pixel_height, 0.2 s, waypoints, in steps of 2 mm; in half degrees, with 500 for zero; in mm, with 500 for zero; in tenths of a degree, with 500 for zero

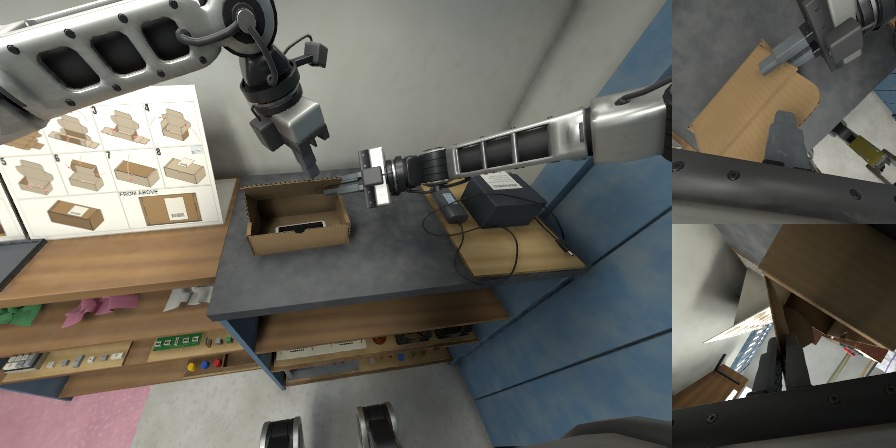R -14 301 396, -95 29 9, 15 70 -70, 6. L -42 217 337, 24 95 19, 64 0 -77, 0. Base. Camera 1233, 0 72 69, 100 0 0

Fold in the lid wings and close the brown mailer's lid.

R329188465502500500494 L311187493500500500500 B500500500
